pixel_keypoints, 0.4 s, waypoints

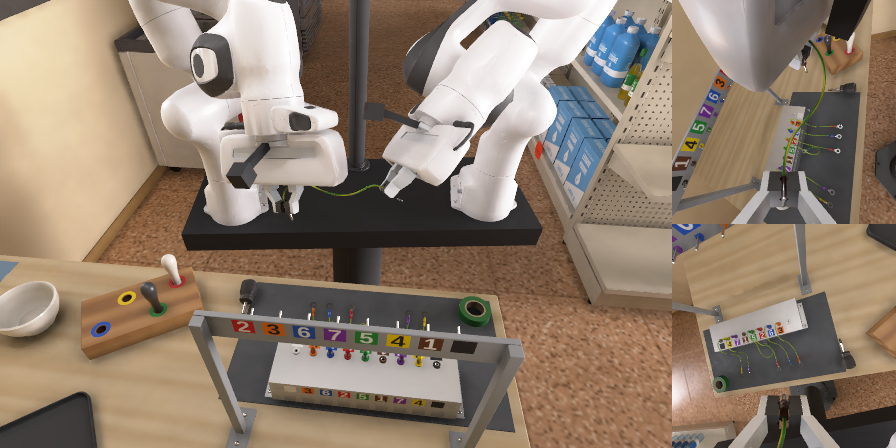R -77 -29 622, 8 95 32, -91 -6 42, 7. L 82 -55 615, -64 76 11, -15 -26 96, 4. Camera 696, -2 -75 -67

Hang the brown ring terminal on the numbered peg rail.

R448391584472499575447498582 L594326482550432486551432491
